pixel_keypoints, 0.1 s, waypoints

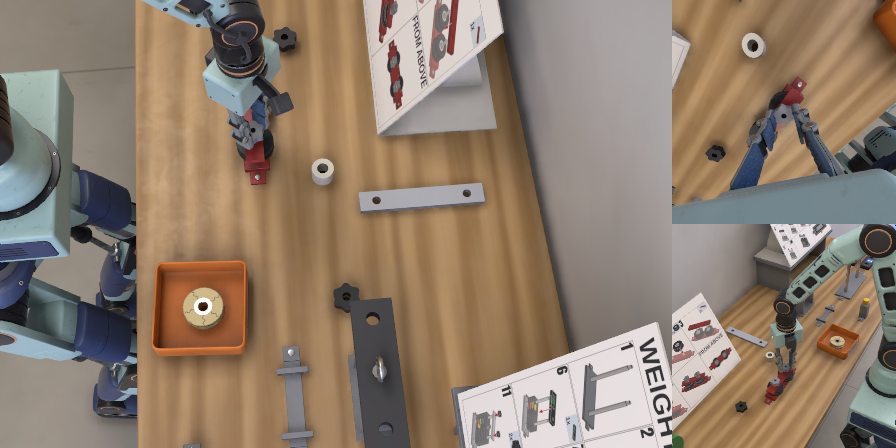R -126 -146 1266, -1 39 92, -54 77 -33, 29. Base. Camera 1183, 1 -39 -92

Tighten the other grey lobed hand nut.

R409291500429353495404357506 B500500500
